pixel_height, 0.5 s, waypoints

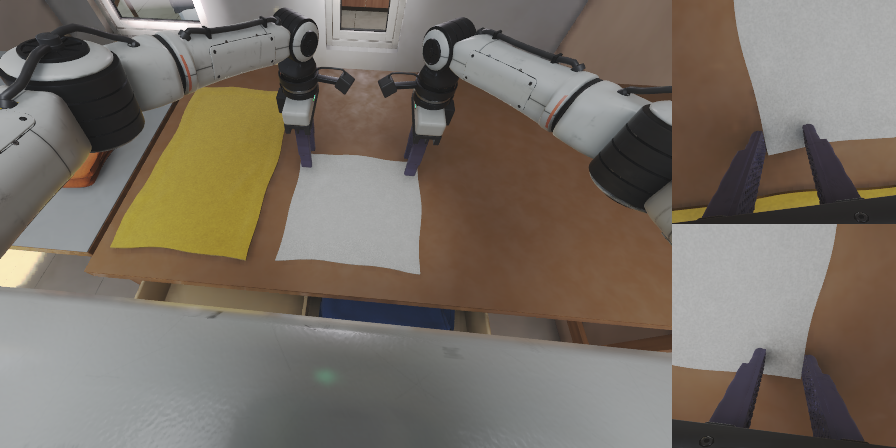R 170 501 451, 0 100 0, 11 0 99, 40. L -65 501 477, 0 100 0, -10 0 -99, 41. Base. Head 6 60. Camera 671, 0 87 50, 100 0 0

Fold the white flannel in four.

R408164160 L308156159 B500500500
